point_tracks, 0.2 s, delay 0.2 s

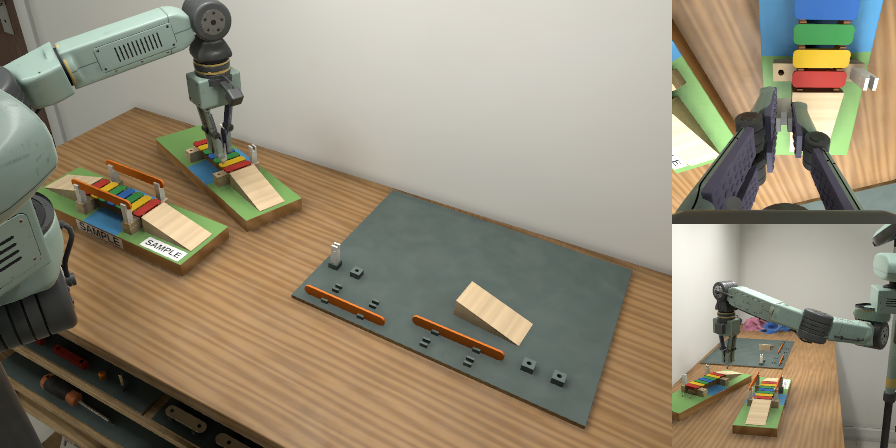R -223 -154 1147, -1 81 59, 78 -36 51, 11. Base. Camera 693, 2 -80 -60
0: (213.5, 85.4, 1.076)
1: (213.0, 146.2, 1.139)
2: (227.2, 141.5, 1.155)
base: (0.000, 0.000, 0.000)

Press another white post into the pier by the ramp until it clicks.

0: (209.1, 96.2, 1.101)
1: (211.0, 154.1, 1.167)
2: (220.0, 151.1, 1.177)
